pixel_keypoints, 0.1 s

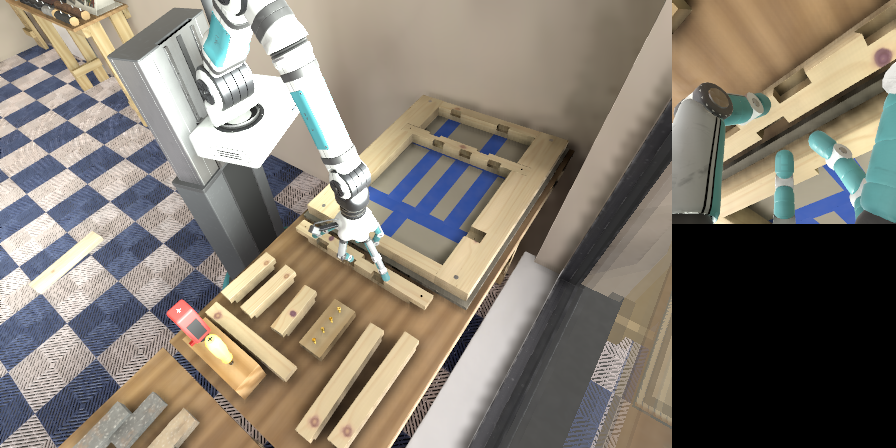R 57 64 1004, 11 63 77, 63 -64 44, 47, tips 0 -32 147, 113 -37 129, 19 25 147, -18 26 147, -113 -36 129. Base. Camera 900, -11 -63 -77

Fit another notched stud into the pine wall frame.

R517491500514546502528523498t500500500i500500500m500500499r500500500l500499500
